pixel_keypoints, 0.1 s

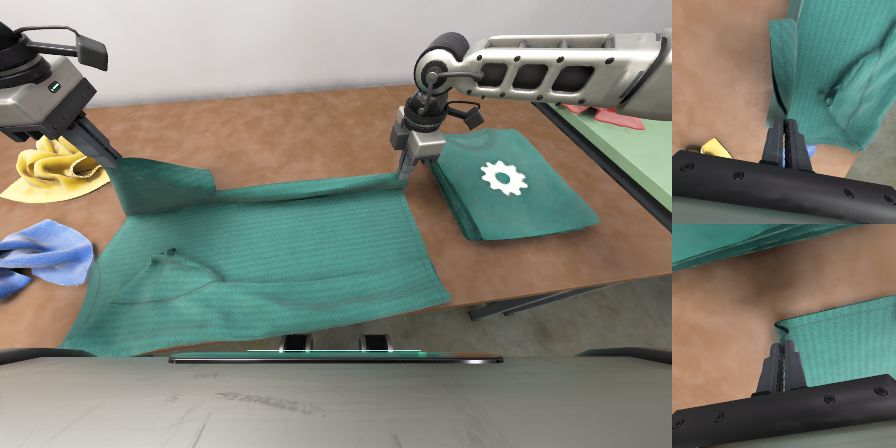R 149 -113 492, 0 53 85, 16 84 -53, 4. L -365 -106 360, 0 53 84, 13 84 -53, 5. Base. Head 0 58. Camera 1233, 0 -53 -85

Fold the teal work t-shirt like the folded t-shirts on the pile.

R584348500564415504568430497 L185278499269410496276390503 B500500500 E500500
